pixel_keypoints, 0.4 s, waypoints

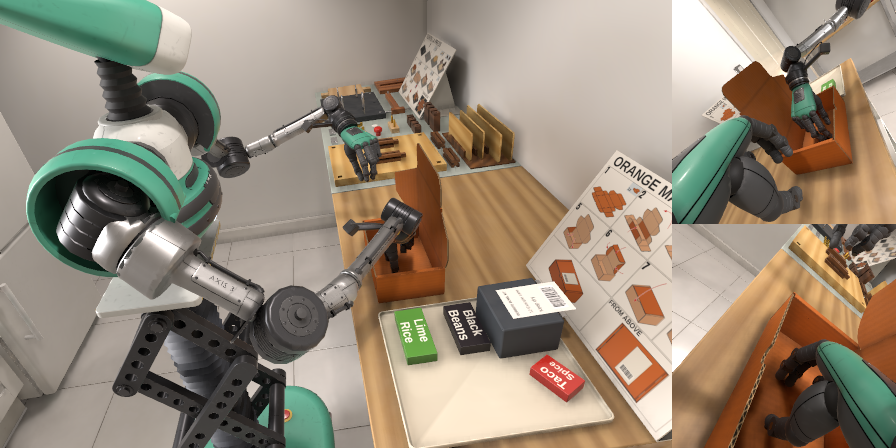R 136 93 1036, 12 83 54, 0 -54 84, 41, tips 14 18 125, 24 74 125, 7 74 125, -10 40 66, -21 39 60. L 77 -128 1154, 29 94 17, -36 -6 93, 36, tips 15 -21 124, 24 -73 125, 6 -73 125, -10 -40 66, -21 -39 59. Base. Camera 1549, -12 -83 -54

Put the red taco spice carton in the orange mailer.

R554487490558570476554533503t501484500i500519500m500519500r500500499l501500500 L516361500523427503533426497t500500500i500500500m500500500r500500500l500500500 B500500500
